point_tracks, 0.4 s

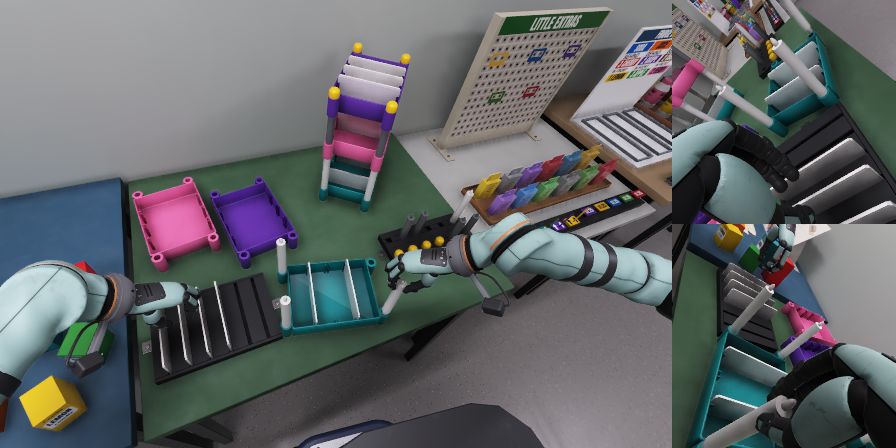R 121 111 580, -20 61 77, -94 -35 3, 8, tips 17 32 102, 19 54 105, 4 50 102. L -266 157 542, -11 61 79, -79 43 -44, 22, tips 12 -22 105, 18 -56 105, 4 -57 105. Base. Camera 1437, 11 -61 -79
0: (430.1, 248.3, 0.487)
1: (409.0, 287.1, 0.579)
2: (394.5, 281.7, 0.580)
3: (0.017, 0.032, 0.102)
4: (0.019, 0.054, 0.105)
5: (0.004, 0.050, 0.102)
10: (153.8, 283.3, 0.448)
11: (165.0, 323.0, 0.533)
12: (189.9, 309.2, 0.551)
13: (0.012, -0.022, 0.105)
14: (0.018, -0.056, 0.105)
15: (0.004, -0.057, 0.105)
base: (0.000, 0.000, 0.000)

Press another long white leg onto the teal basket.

0: (425.9, 250.7, 0.489)
1: (404.9, 286.7, 0.584)
2: (394.5, 282.9, 0.584)
3: (0.017, 0.055, 0.091)
4: (0.017, 0.039, 0.100)
5: (0.004, 0.039, 0.096)
10: (153.8, 283.4, 0.448)
11: (165.1, 323.0, 0.533)
12: (189.8, 309.3, 0.551)
